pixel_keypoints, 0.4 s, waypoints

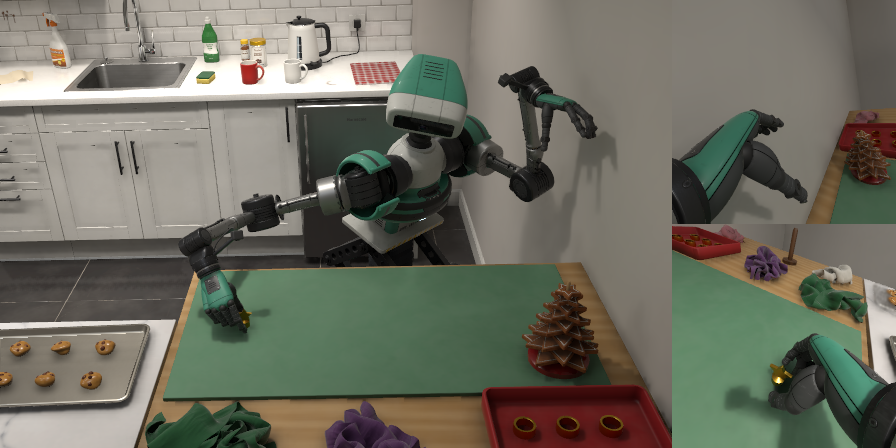R -225 233 1783, 44 75 49, 14 48 -87, 30, tips 15 15 124, 15 77 125, 6 44 75, -10 40 66, -22 39 60. L 548 -202 1772, 8 98 -18, -59 19 78, 96, tips 15 12 123, 21 -106 124, 4 -106 125, -12 -107 122, -28 -104 102. Base. Camera 1093, -3 -87 -49

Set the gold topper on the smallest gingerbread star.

R381592501406636499407652503t500504500i500496500m500500500r500500499l500501500 L719303500t500500500 B500500500
